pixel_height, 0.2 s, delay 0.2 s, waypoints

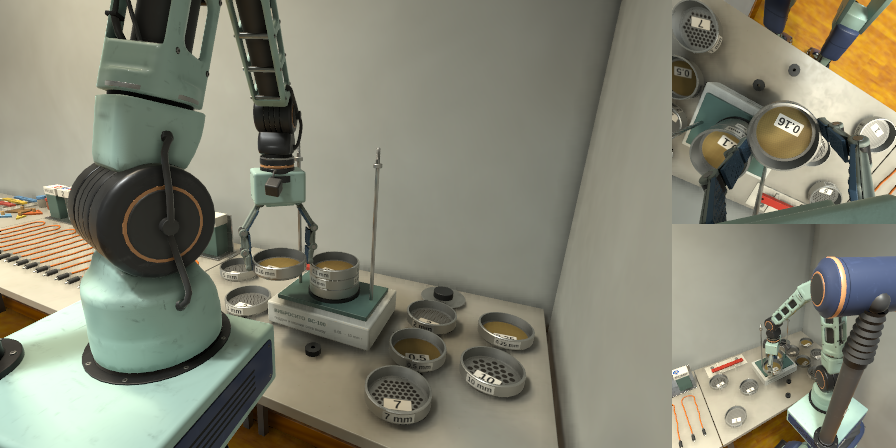R -109 296 682, -1 100 0, -94 -1 -33, 108. Base. Camera 465, 0 31 95, 100 -2 0

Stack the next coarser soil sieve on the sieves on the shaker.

R305250180500500498487 B500500500
